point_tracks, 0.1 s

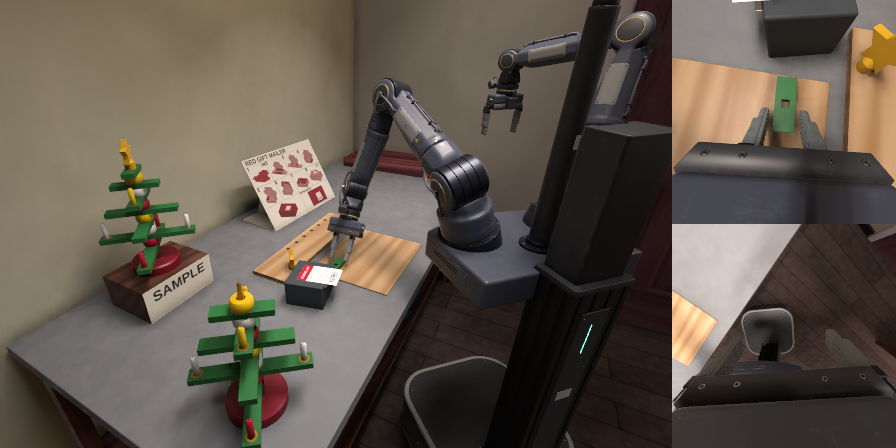R 574 -331 1254, 1 89 45, 96 -13 24, 110. L 11 104 1160, -24 97 -9, -90 -18 39, 39. Base. Camera 656, -1 -89 -45
0: (505.0, 93.0, 1.200)
1: (482.1, 130.4, 1.238)
2: (513.5, 127.7, 1.269)
10: (347.1, 219.5, 1.171)
11: (330.3, 253.1, 1.172)
12: (346.8, 257.1, 1.149)
base: (0.000, 0.000, 0.000)

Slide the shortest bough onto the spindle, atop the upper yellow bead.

0: (505.0, 93.0, 1.200)
1: (482.2, 130.4, 1.238)
2: (513.5, 127.8, 1.269)
10: (347.0, 222.6, 1.177)
11: (330.2, 256.0, 1.177)
12: (346.6, 260.1, 1.154)
